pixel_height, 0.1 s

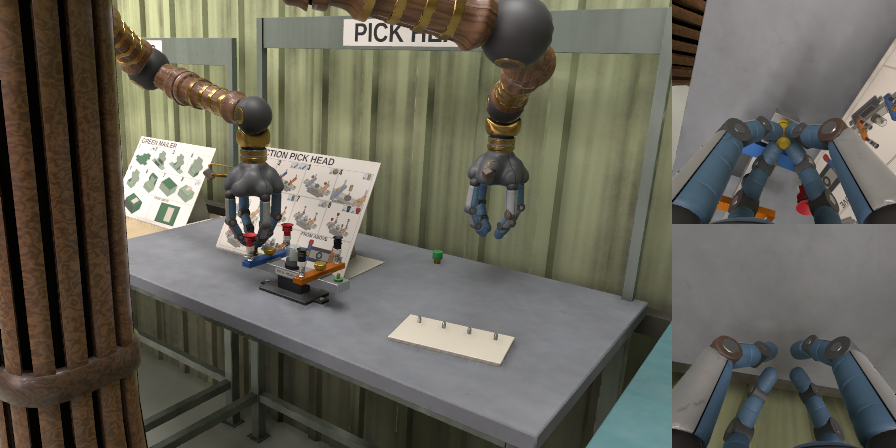R 371 370 1356, 0 100 1, -32 -1 95, 29, tips 0 -24 179, 25 0 179, 0 24 178, -25 0 179. L -178 408 1352, 0 100 0, -53 0 85, 11, tips 0 15 178, 16 0 178, -1 -15 178, -14 0 178. Base. Camera 507, 1 26 96, 100 -3 0

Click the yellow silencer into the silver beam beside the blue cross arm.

R492227138500500500500i500500500m500500500r500500500 L253239097500500500489t500487492i481500488m501518489r519500488 B500500500
